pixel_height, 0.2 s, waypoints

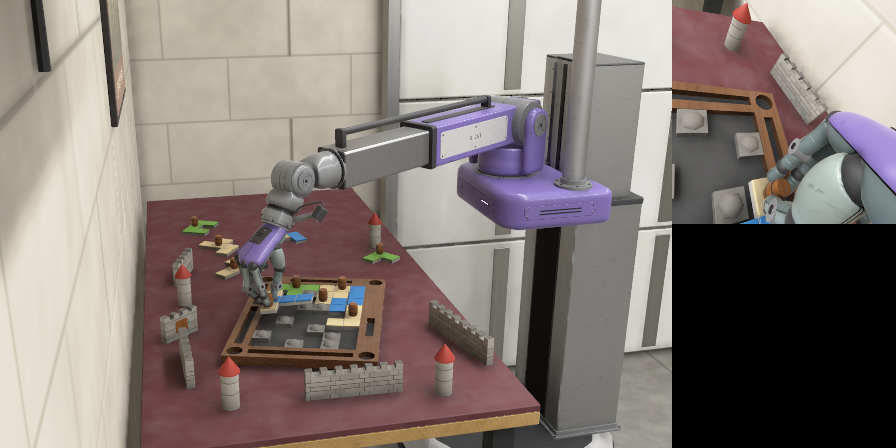R -133 604 1387, 11 99 0, -73 8 -68, 9, tips 15 35 122, 24 58 122, 6 58 122, -8 28 64, -17 31 56. Base. Camera 672, 0 32 95, 100 1 0

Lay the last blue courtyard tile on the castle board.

R266301057500499500491t503520492i498489496m499491496r500500499l500500501 B500500500
